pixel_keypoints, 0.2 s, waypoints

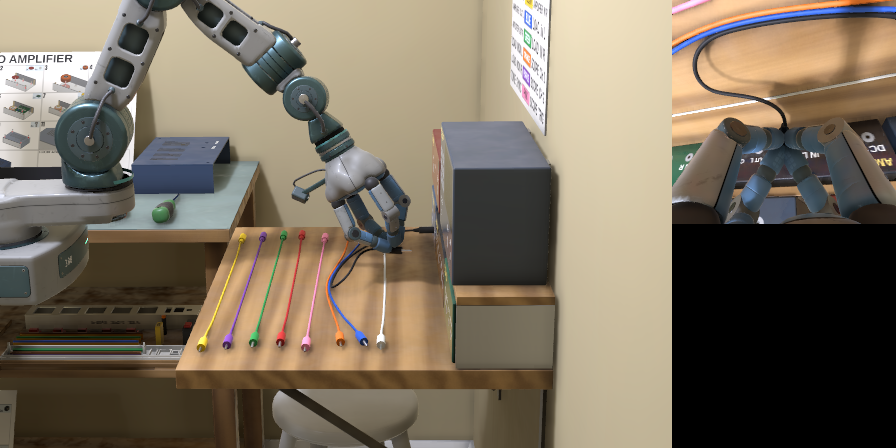R 88 25 1780, 52 85 9, 78 -51 37, 3, tips 0 -13 155, 13 0 155, 0 9 153, -8 0 153. Base. Camera 604, -2 -96 -29

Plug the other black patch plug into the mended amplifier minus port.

R521424524554518533561509534t500512493i480500487m500485490r515500490 B500500500
